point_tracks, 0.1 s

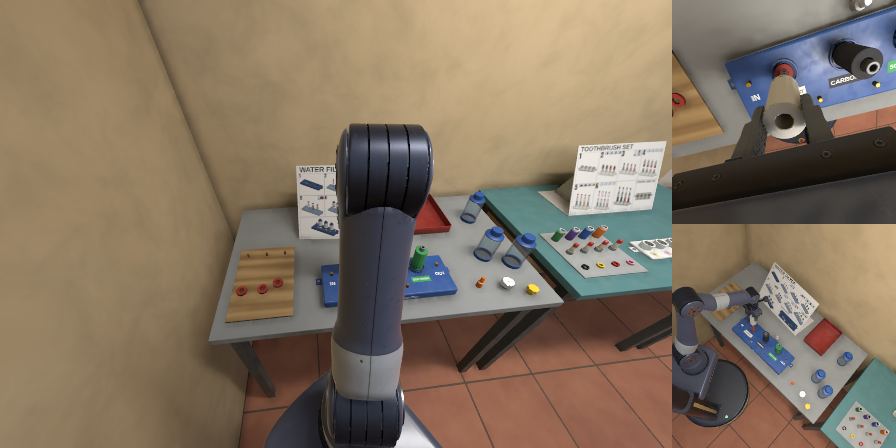R 60 49 752, 0 74 67, 99 -7 8, 38. Base. Camera 731, 0 -74 -67
0: (356.8, 208.5, 0.672)
1: (345.1, 239.8, 0.750)
2: (363.7, 238.3, 0.754)
base: (0.000, 0.000, 0.000)

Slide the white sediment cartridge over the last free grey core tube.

0: (356.1, 216.5, 0.690)
1: (350.7, 245.7, 0.770)
2: (357.1, 245.2, 0.771)
